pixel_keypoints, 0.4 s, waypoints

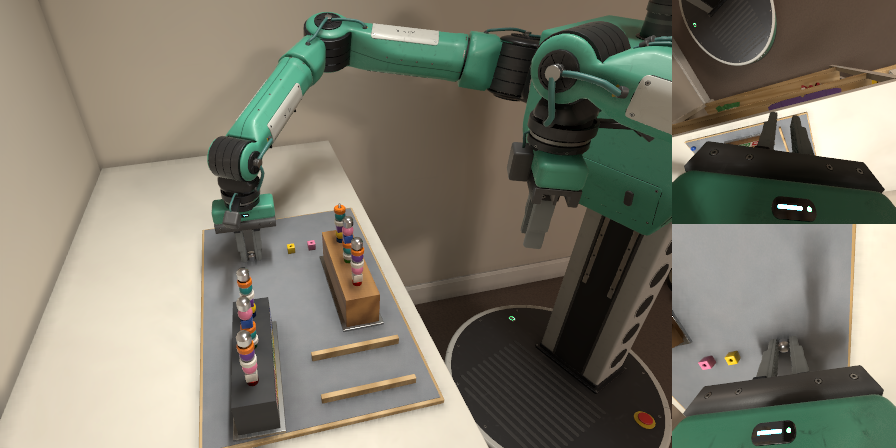R -168 59 907, 3 82 57, -98 13 -14, 17. L 248 10 579, 2 82 57, -22 56 -80, 20. Camera 587, -3 -82 -57

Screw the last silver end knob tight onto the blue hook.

R419437465434515472419523462 L718380500696524500692496500
